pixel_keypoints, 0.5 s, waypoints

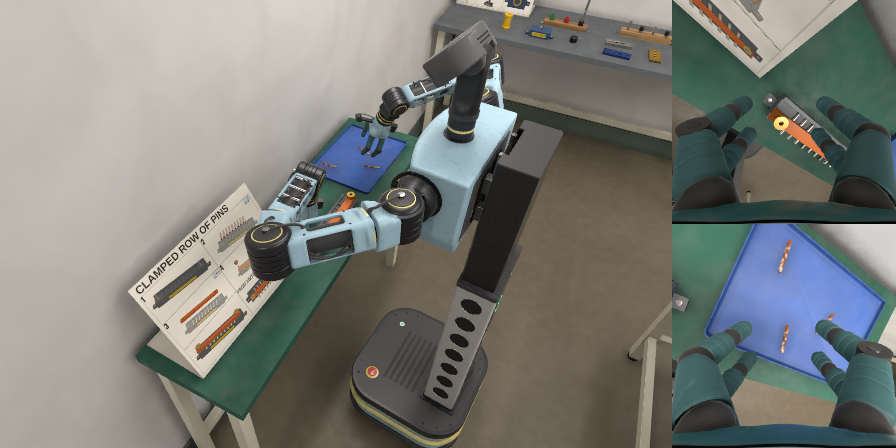R 112 -274 1655, -31 44 84, 4 -88 48, 60, tips 18 -38 131, 19 38 131, -19 38 131, -19 -38 131. L -99 11 1377, -15 58 80, -24 -81 54, 60, tips 19 39 131, 19 -38 131, -19 -38 131, -19 38 131. Base. Camera 1134, 1 -70 -72

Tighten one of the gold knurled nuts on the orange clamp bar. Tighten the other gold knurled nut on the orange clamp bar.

done
